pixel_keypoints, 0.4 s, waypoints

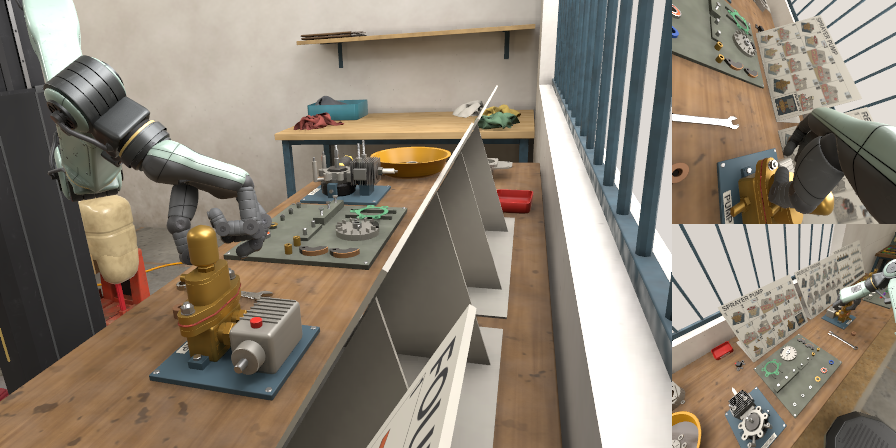R -136 50 688, 21 98 0, 92 -20 33, 11, tips 22 35 128, 23 77 131, 8 53 89, -13 48 80. Base. Camera 363, -7 -95 -32

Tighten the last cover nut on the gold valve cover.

R376439507386577509405570506t500504498i501494497m500500493r500500493 B500500500
